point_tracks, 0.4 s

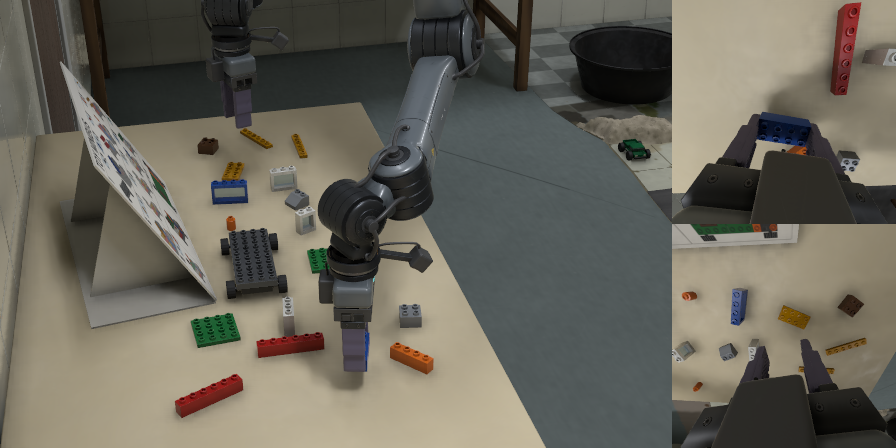R -179 -197 1953, 3 87 50, -46 -43 78, 45. L 27 166 1462, 3 87 50, 8 -50 86, 62. Base. Camera 925, -3 -87 -50
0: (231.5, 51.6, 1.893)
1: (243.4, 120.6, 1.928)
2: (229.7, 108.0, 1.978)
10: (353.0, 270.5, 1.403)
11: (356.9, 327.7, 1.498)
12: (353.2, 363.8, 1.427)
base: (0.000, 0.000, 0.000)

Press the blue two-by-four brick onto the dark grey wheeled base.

0: (231.3, 51.5, 1.893)
1: (243.3, 120.5, 1.928)
2: (229.5, 107.9, 1.978)
10: (335.5, 237.6, 1.427)
11: (344.4, 298.7, 1.516)
12: (330.7, 326.8, 1.458)
